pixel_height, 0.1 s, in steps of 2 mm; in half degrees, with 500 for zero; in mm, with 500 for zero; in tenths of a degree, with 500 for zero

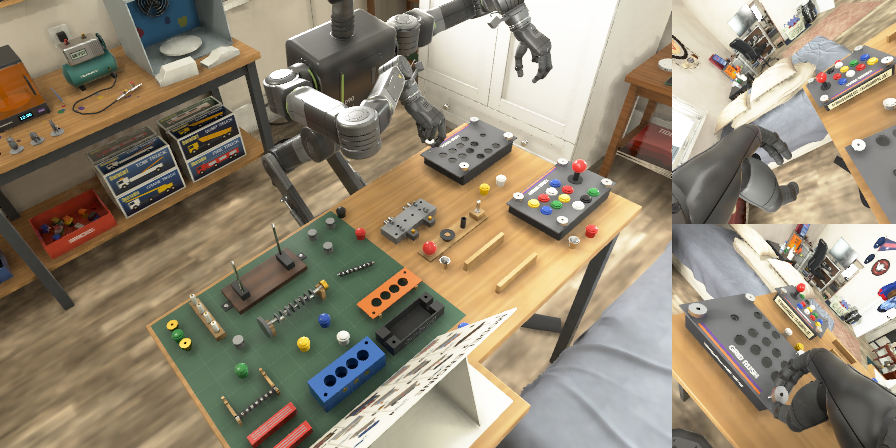R 186 847 1168, -1 100 1, 81 1 -58, 17, tips 14 30 124, 24 62 125, 7 62 126, -10 43 56, -22 42 51. L 482 742 1298, 0 100 1, -75 0 67, 32, tips 15 -23 124, 24 -70 125, 6 -70 126, -10 -40 66, -21 -39 60. Base. Camera 1735, -7 70 71, 99 10 0

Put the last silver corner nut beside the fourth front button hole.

R429140443500500500485t502517495i498492497m499492497r500499500l500500500 L528074496500500500501t500500500i500501500m500500500r500500500l500500500 B500500500
